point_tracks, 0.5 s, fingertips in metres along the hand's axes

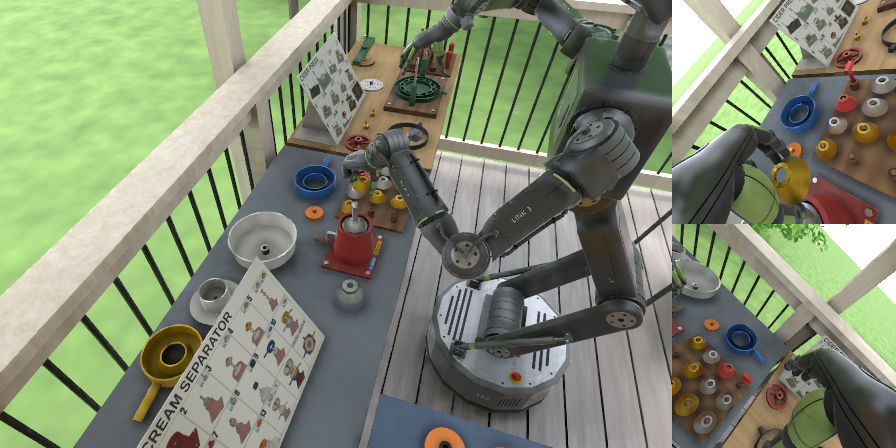R 258 -453 1230, 2 70 71, -99 -9 11, 96, tips 15 -12 123, 21 106 124, 4 106 125, -13 107 122, -28 104 102. L 72 -109 1134, 0 68 73, 61 58 -55, 56, tips 15 -12 124, 24 -82 125, 6 -82 125, -10 -40 65, -22 -39 58. Base. Camera 964, -1 -69 -72
0: (428.2, 28.0, 1.144)
1: (442.3, 70.9, 1.223)
2: (402.6, 69.1, 1.236)
3 thumb: (0.015, -0.012, 0.123)
4 index: (0.021, 0.106, 0.124)
5 middle: (0.004, 0.106, 0.125)
6 ring: (-0.013, 0.107, 0.122)
7 little: (-0.028, 0.104, 0.102)
10: (363.6, 147.0, 1.046)
11: (370.7, 190.4, 1.113)
12: (352.8, 175.8, 1.154)
13 thumb: (0.015, -0.012, 0.124)
14 index: (0.024, -0.082, 0.125)
15 middle: (0.006, -0.082, 0.125)
16 ring: (-0.010, -0.040, 0.065)
17 little: (-0.022, -0.039, 0.058)
base: (0.000, 0.000, 0.000)

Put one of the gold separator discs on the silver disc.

0: (428.1, 28.1, 1.143)
1: (442.3, 71.0, 1.222)
2: (402.5, 69.1, 1.235)
10: (354.5, 168.2, 1.021)
11: (363.0, 210.8, 1.089)
12: (344.3, 196.4, 1.128)
13 thumb: (0.015, -0.013, 0.124)
14 index: (0.024, -0.081, 0.125)
17 little: (-0.021, -0.039, 0.059)
